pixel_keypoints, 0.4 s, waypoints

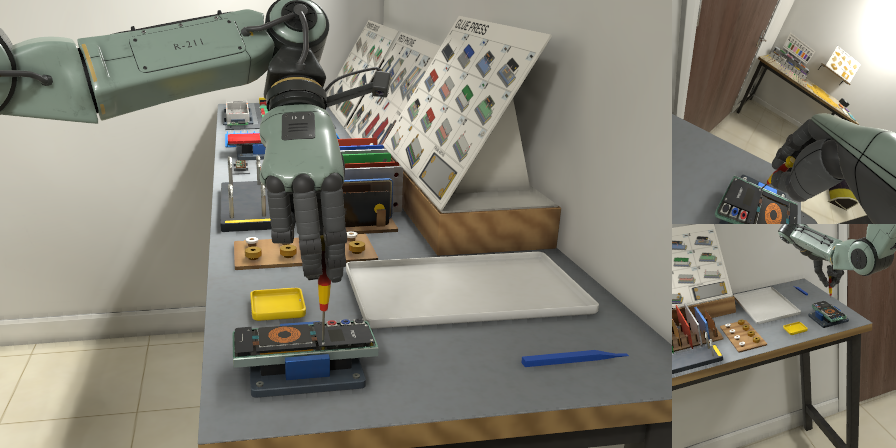R -14 40 719, 5 96 26, 1 26 -97, 1, tips 22 45 148, 31 67 151, 8 63 149, -14 50 70. Base. Camera 425, 0 -94 -35

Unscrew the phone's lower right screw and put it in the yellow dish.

R471393493479557495486563504t501506498i498493498m500500500r500500500 B500500500
